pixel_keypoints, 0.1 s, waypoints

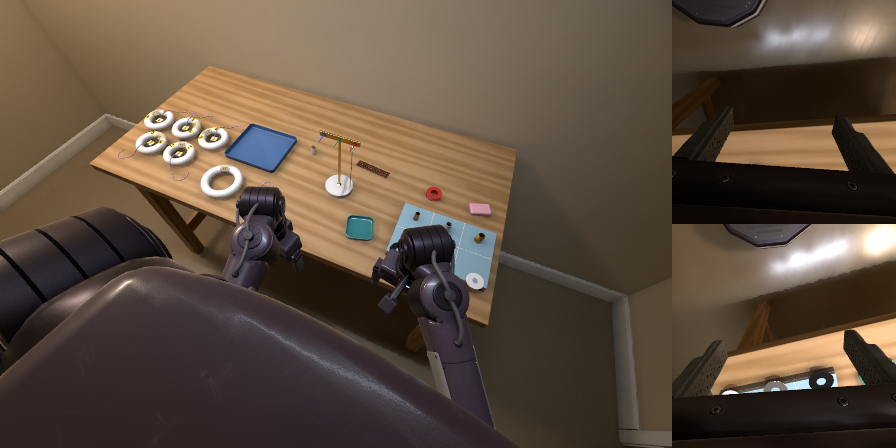R 138 151 639, 0 55 84, -83 -46 31, 110. L -130 78 715, 1 54 84, -83 -46 30, 93. Camera 843, 0 -55 -84

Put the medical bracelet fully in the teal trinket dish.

R575569500592630501537581500 L445477505447504500467522525
